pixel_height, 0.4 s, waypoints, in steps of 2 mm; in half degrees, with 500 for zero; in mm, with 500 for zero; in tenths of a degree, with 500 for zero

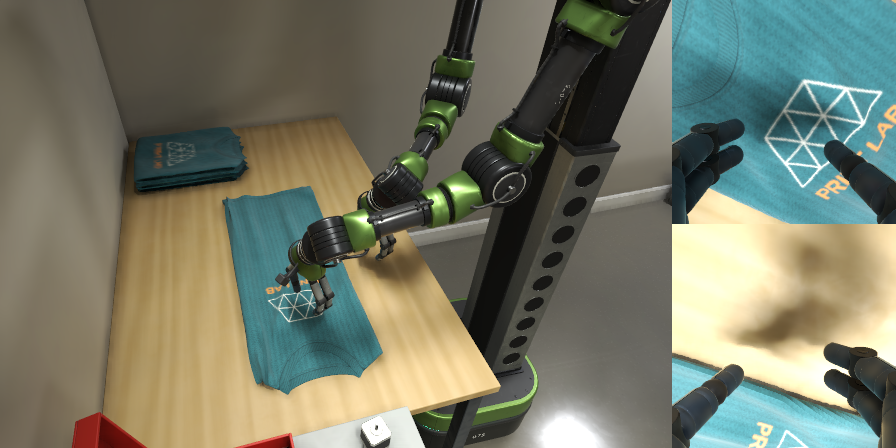R 97 818 898, -1 100 -1, 68 0 -73, 63, tips 0 -41 145, 12 39 147, -12 39 147. L -54 819 722, -1 100 0, -68 -1 73, 63, tips 0 41 146, 12 -39 147, -12 -39 146. Base. Camera 1716, 1 64 77, 100 -1 0

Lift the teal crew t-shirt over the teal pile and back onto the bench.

R369246448500500500501i500500500m500500500 L307298448500500500501t500500500i500499500m500499500 B541551388
